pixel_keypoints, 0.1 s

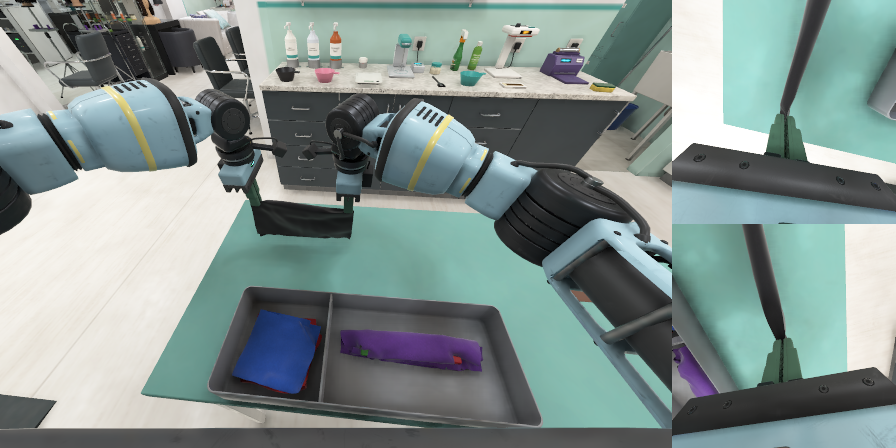R 30 -41 563, 1 62 78, 10 -78 62, 2. L -195 -59 580, 2 63 78, -10 77 -63, 2. Base. Head 0 46. Camera 1348, 0 -70 -72

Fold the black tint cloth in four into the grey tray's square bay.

R515423527511488519513474526 L406412526420477518424464525
